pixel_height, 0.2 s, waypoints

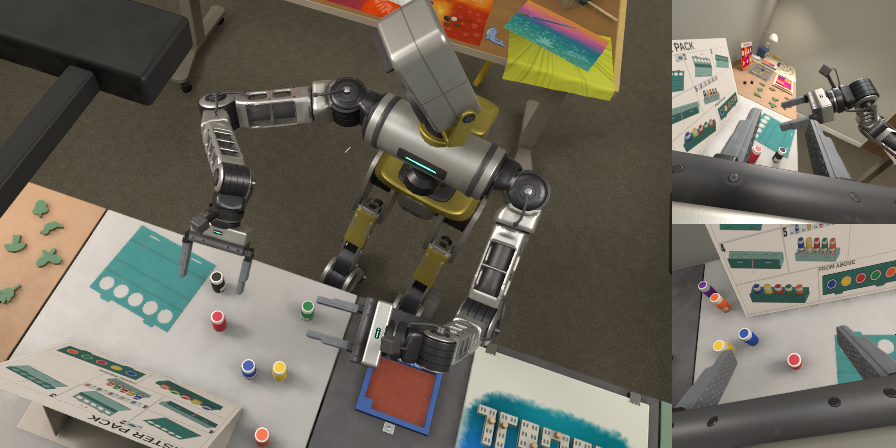R -166 1022 455, -19 71 -68, -96 0 28, 110. L 44 913 339, -95 8 29, 26 -24 94, 50. Base. Camera 1240, 7 86 50, 100 -8 0

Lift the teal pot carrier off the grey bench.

R211278218 L318317327 B565498463
